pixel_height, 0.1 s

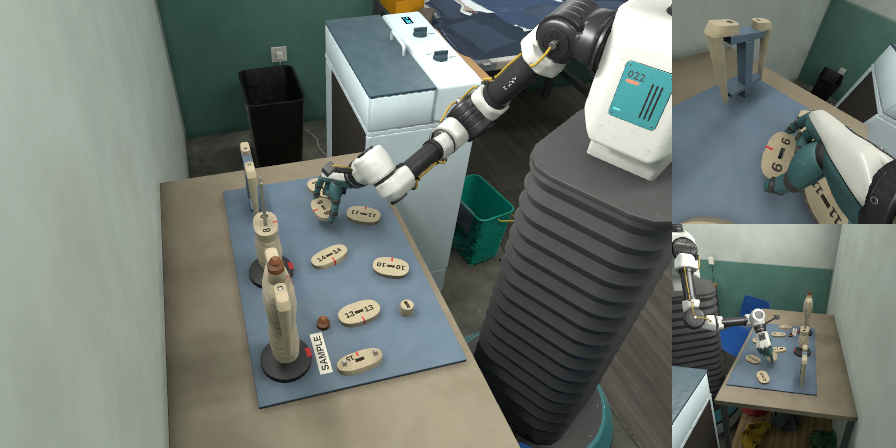R -31 917 1054, -30 94 -14, -43 0 90, 52, tips 15 1 125, 15 92 126, 6 44 64, -10 41 58, -21 40 52. Base. Camera 979, 0 68 73, 100 0 0

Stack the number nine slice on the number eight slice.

R321205075500480499485t500512501i501487501m500501499r499501499l500501499
